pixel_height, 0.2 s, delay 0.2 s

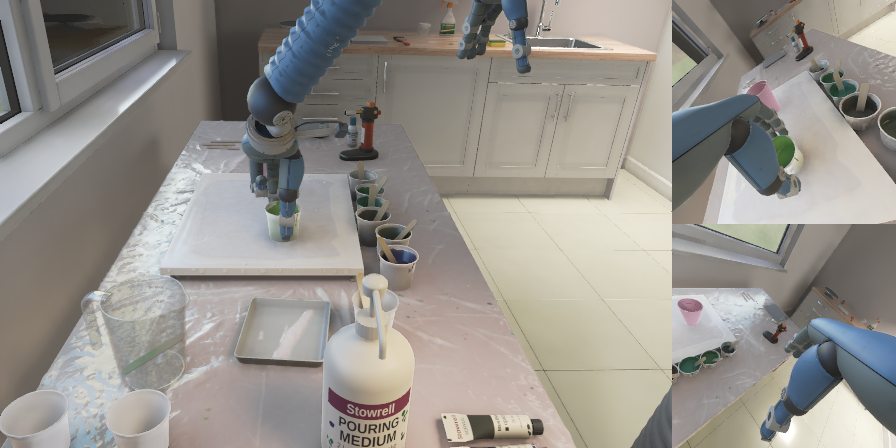R 361 205 1264, 0 100 0, -48 0 88, 154, tips 26 -17 196, 37 167 199, 7 168 200, -22 168 194. L -94 504 1032, 0 100 0, 17 0 -99, 94, tips 27 -14 198, 41 -134 200, 11 -135 200, -18 -64 106. Camera 595, 1 45 89, 100 -3 0

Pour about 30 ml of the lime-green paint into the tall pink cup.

R492055391 L283213091500500500492t500496500i501504500m500504500r500500500
